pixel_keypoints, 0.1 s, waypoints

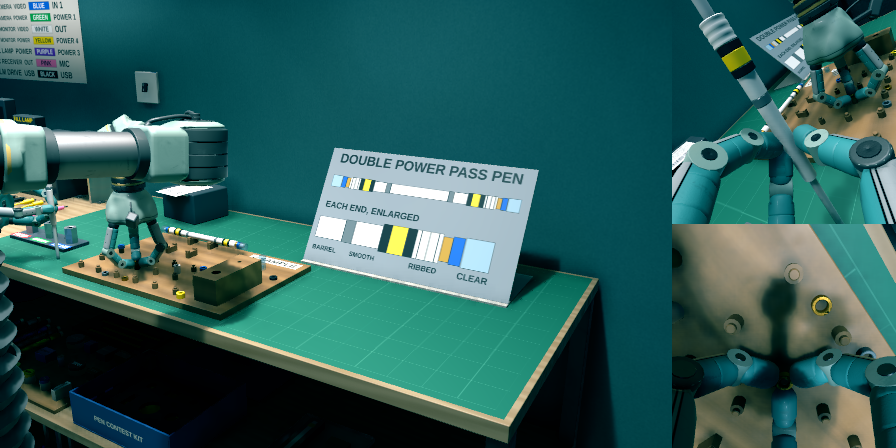R -377 79 1208, 0 96 30, -98 -5 19, 11, tips 0 -13 133, 12 7 133, -12 7 133. L -569 -34 1268, 100 1 2, 2 28 -96, 5, tips 0 16 147, 6 -5 144, -5 -6 143. Base. Camera 446, 0 -96 -29

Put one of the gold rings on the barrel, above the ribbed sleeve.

R295469500306561501297559499t500509494i487493490m512493490 L156474501214478504217474499t502478487i488513491m509513492 B500500500
